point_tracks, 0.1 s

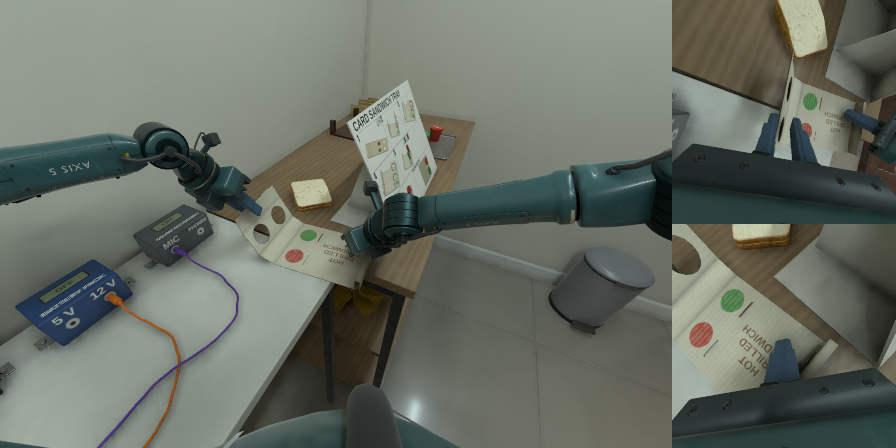R 43 48 609, -30 28 91, 86 -32 39, 0. L -184 -31 575, 41 43 81, 89 0 -45, 19. Base. Head 6 40. Camera 445, 0 -77 -64
0: (377.0, 230.4, 0.500)
1: (350.0, 245.4, 0.606)
2: (357.3, 242.4, 0.613)
10: (206.2, 177.2, 0.478)
11: (257.1, 208.4, 0.566)
12: (243.8, 208.9, 0.584)
base: (0.000, 0.000, 0.000)
head: (0.104, 0.699)

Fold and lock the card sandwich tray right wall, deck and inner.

0: (375.9, 234.5, 0.508)
1: (349.6, 249.6, 0.613)
2: (356.8, 246.6, 0.621)
10: (217.6, 171.9, 0.461)
11: (265.1, 205.6, 0.553)
12: (252.7, 205.2, 0.568)
